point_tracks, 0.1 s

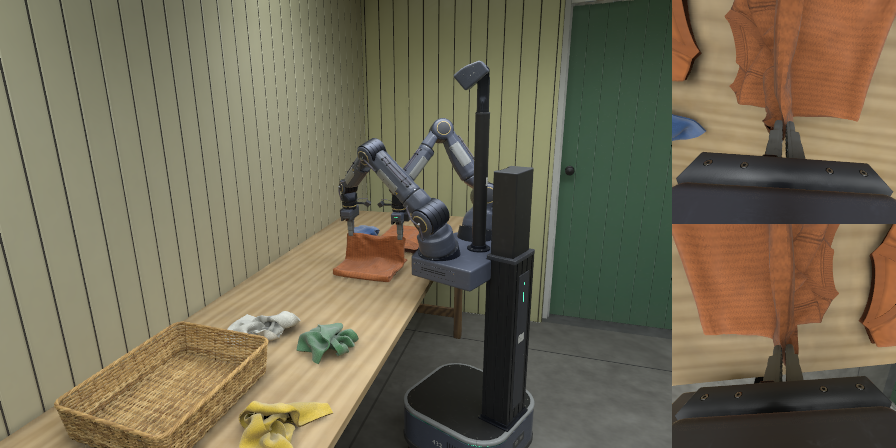R 286 56 2145, 7 95 31, 40 -32 86, 5. L 71 41 2239, 7 95 31, -40 31 -86, 5. Base. Camera 1612, -5 -96 -28
0: (398.5, 209.8, 2.107)
1: (398.6, 236.6, 2.135)
2: (400.1, 234.7, 2.156)
10: (348.8, 207.0, 2.201)
11: (349.4, 232.6, 2.229)
12: (351.3, 230.9, 2.250)
base: (0.000, 0.000, 0.000)

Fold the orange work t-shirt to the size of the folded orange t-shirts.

0: (395.8, 206.2, 2.068)
1: (395.9, 233.4, 2.098)
2: (397.4, 231.5, 2.117)
10: (345.0, 203.6, 2.161)
11: (346.0, 229.6, 2.192)
12: (347.8, 228.0, 2.210)
